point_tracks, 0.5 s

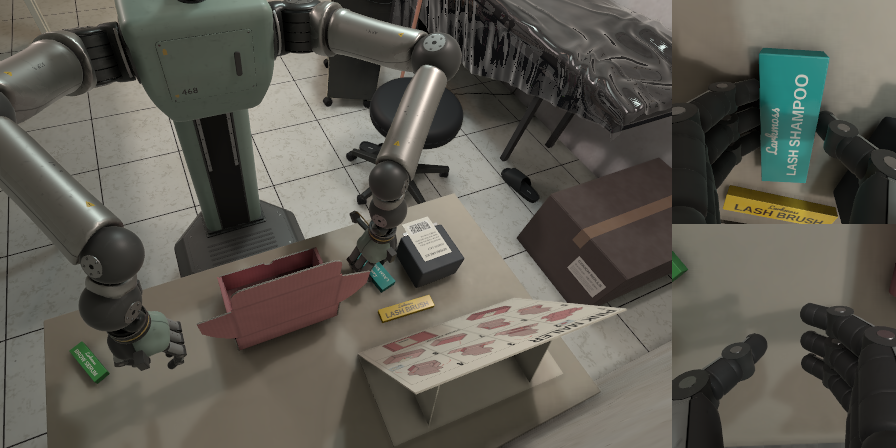R -330 243 755, -8 58 81, 92 -27 28, 26, tips 0 -23 145, 23 21 147, 0 21 147, -23 21 147. L 88 105 1017, -8 58 81, 83 -42 37, 39, tips 0 32 144, 23 -25 146, 0 -24 146, -23 -24 146. Base. Camera 898, 7 -58 -81
0: (135.8, 331.3, 0.658)
1: (143.0, 359.2, 0.749)
2: (168.9, 350.4, 0.762)
3: (0.000, -0.023, 0.145)
4: (0.023, 0.021, 0.147)
5: (0.000, 0.021, 0.147)
6: (-0.023, 0.021, 0.147)
10: (378.1, 239.0, 0.920)
11: (379.6, 260.1, 1.028)
12: (360.8, 270.9, 1.006)
13: (0.000, 0.032, 0.144)
14: (0.023, -0.025, 0.146)
15: (0.000, -0.024, 0.146)
16: (-0.023, -0.024, 0.146)
base: (0.000, 0.000, 0.000)

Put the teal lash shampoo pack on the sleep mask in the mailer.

0: (135.9, 331.4, 0.658)
1: (143.0, 359.3, 0.749)
2: (169.2, 350.3, 0.762)
10: (379.3, 238.9, 0.924)
11: (378.6, 261.1, 1.029)
12: (364.7, 269.1, 1.013)
13: (0.000, 0.025, 0.143)
14: (0.023, -0.019, 0.145)
15: (0.000, -0.020, 0.145)
16: (-0.023, -0.019, 0.145)
